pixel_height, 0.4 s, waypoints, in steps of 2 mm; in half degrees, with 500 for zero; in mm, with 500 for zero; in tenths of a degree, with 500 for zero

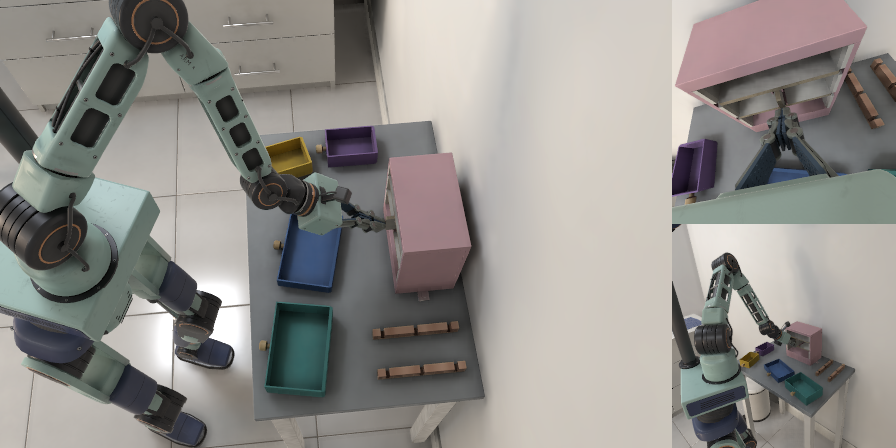R 66 1155 572, 72 69 7, 9 0 -100, 0. Base. Camera 2073, -1 90 44, 100 1 0

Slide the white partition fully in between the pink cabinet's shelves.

R384223459500500499500 B500500500
